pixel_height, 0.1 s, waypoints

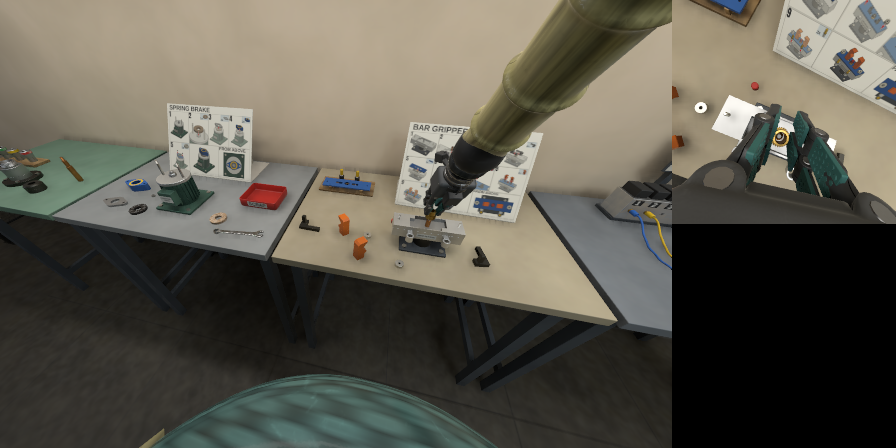R 276 383 507, 4 89 45, 100 0 -9, 20. Base. Camera 532, 0 67 74, 100 0 0

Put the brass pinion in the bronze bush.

R432205146499500500481 B500500500
